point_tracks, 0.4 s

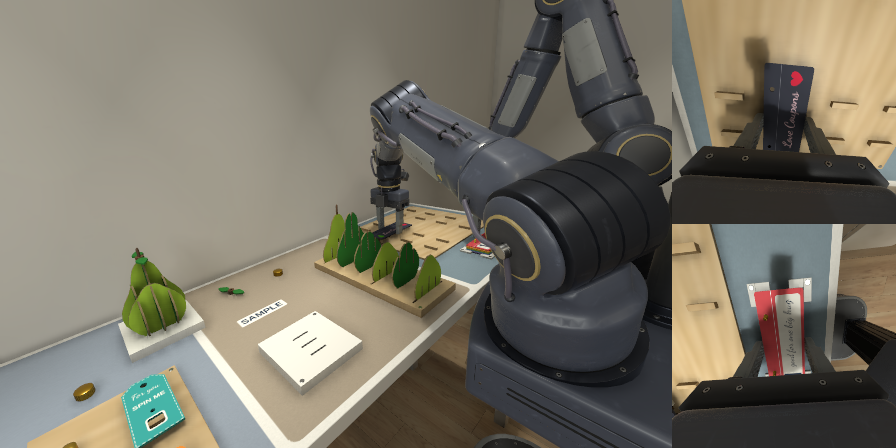R 411 32 805, 8 94 32, 67 19 -72, 58. L 167 11 930, 8 94 32, 67 19 -72, 58. Base. Camera 343, -8 -94 -32
0: (492.9, 191.0, 0.767)
1: (474.3, 231.9, 0.833)
2: (504.6, 238.3, 0.777)
10: (388.1, 188.5, 0.892)
11: (399.4, 229.1, 0.903)
12: (379.2, 224.2, 0.958)
base: (0.000, 0.000, 0.000)

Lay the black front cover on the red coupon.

0: (492.7, 191.3, 0.768)
1: (471.5, 231.5, 0.840)
2: (507.5, 239.1, 0.773)
10: (388.1, 188.5, 0.892)
11: (398.1, 228.8, 0.906)
12: (380.5, 224.5, 0.955)
